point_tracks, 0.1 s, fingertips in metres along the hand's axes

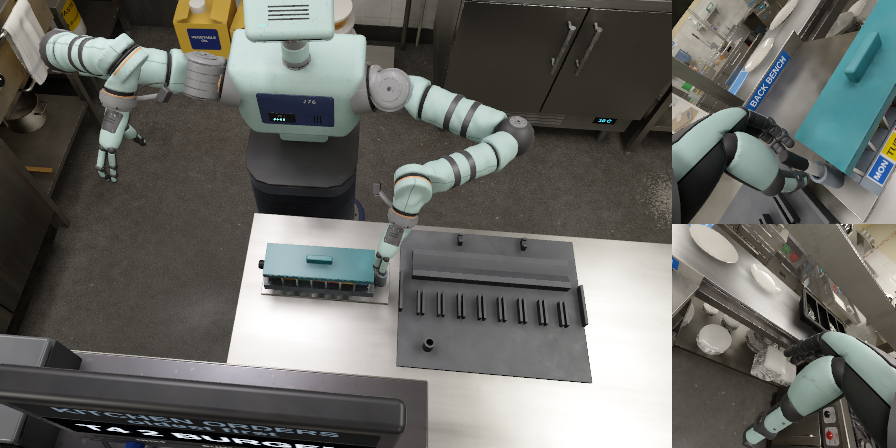R -417 -128 1095, 0 50 87, -45 78 -45, 81, tips 13 -10 103, 18 89 104, 3 90 105. L 109 83 1243, -1 51 86, 37 -80 47, 30, tips 13 -18 105, 20 -60 105, 6 -61 105. Base. Camera 1249, 0 -50 -87
0: (104.5, 119.0, 0.990)
1: (141.5, 140.9, 1.117)
2: (110.4, 177.4, 1.072)
3 thumb: (0.013, -0.010, 0.103)
4 index: (0.018, 0.089, 0.104)
5 middle: (0.003, 0.090, 0.105)
10: (388.1, 233.6, 1.140)
11: (386.9, 250.5, 1.255)
12: (379.6, 268.7, 1.231)
13 thumb: (0.013, -0.018, 0.105)
14 index: (0.020, -0.060, 0.105)
15 middle: (0.006, -0.061, 0.105)
base: (0.000, 0.000, 0.000)

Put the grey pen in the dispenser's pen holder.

0: (104.4, 119.0, 0.990)
1: (141.4, 140.9, 1.117)
2: (110.4, 177.4, 1.072)
10: (388.5, 230.8, 1.129)
11: (387.2, 248.1, 1.244)
12: (379.8, 266.5, 1.220)
